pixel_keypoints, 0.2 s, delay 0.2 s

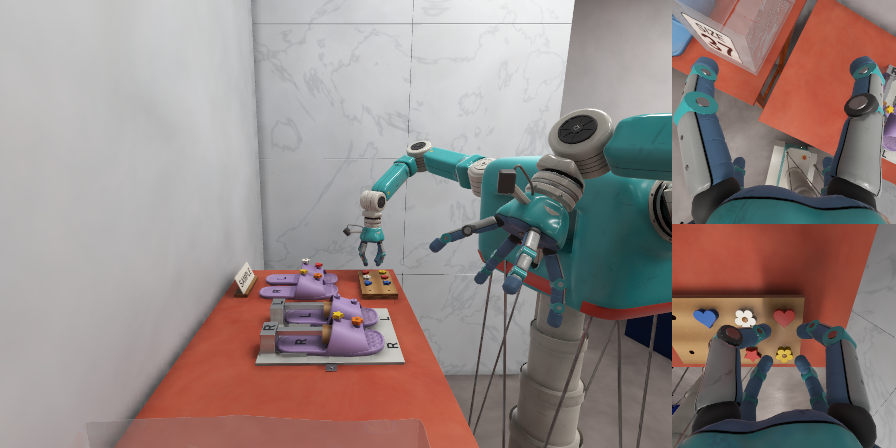R 124 131 1258, -1 98 21, 70 -14 70, 42, tips 0 -28 123, 28 0 123, 0 27 123, -28 0 123. L 201 78 461, -55 84 3, -81 -54 22, 126, tips 0 83 117, 83 0 117, 0 -83 117, -83 0 117. Base. Camera 468, 0 -98 -22

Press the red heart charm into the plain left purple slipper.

R534505501528558504537553498t500502500i498500500m500500500r501500500 L705472500t500500500i499500500m500500500r500500500 B500500500
